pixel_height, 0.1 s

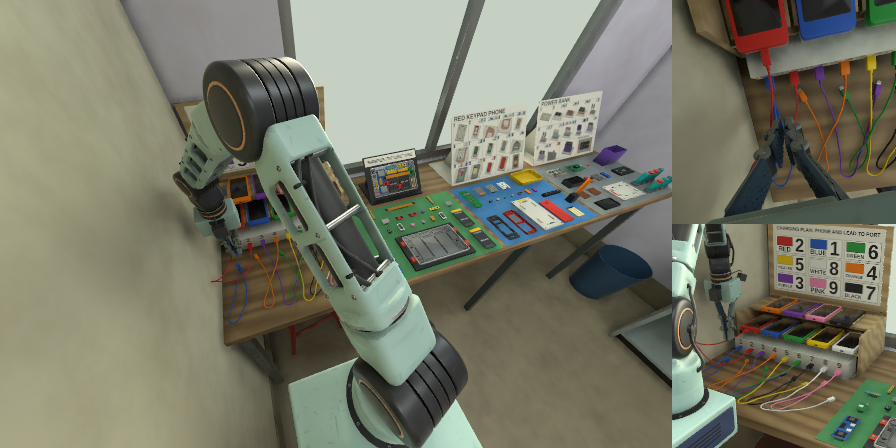R -310 600 447, -3 100 7, 92 0 40, 4. Base. Camera 707, 0 74 68, 100 0 0

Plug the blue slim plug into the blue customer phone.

R236251095500502500503
